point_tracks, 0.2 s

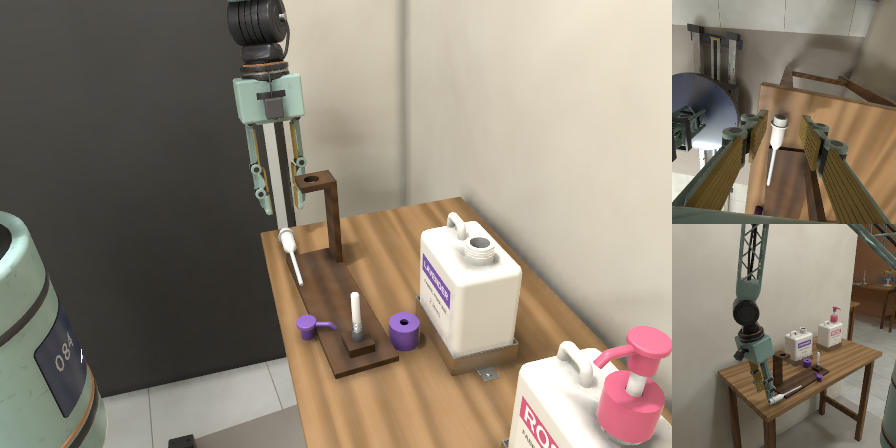R -108 -52 1064, 10 93 36, 96 -18 21, 51. Camera 578, -7 -86 -51
0: (273.5, 138.9, 1.021)
1: (264.4, 200.4, 1.056)
2: (298.8, 194.4, 1.071)

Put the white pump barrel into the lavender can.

0: (272.2, 142.6, 1.024)
1: (262.6, 203.6, 1.060)
2: (297.2, 198.2, 1.072)
